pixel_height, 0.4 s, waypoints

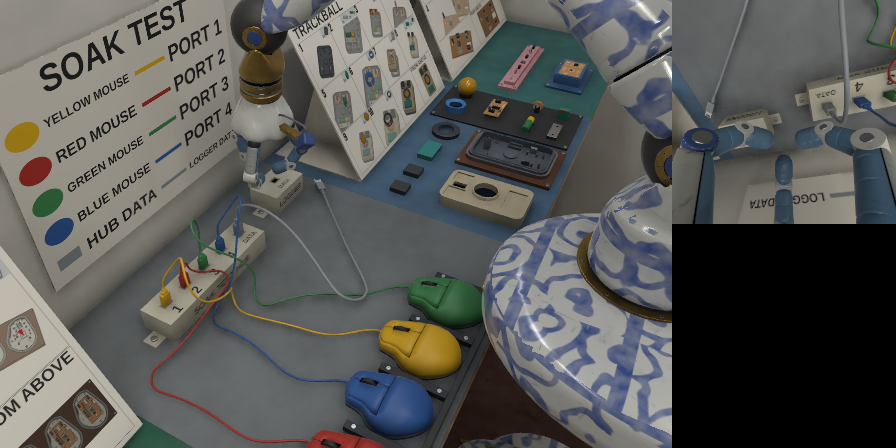R -114 559 782, -6 99 9, -96 -3 -29, 25, tips 0 -20 132, 18 11 133, -18 10 133. Base. Camera 675, 0 65 76, 100 0 0

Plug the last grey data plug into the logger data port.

R312149098525547517501t500499500i500500500m499500500 B500500500
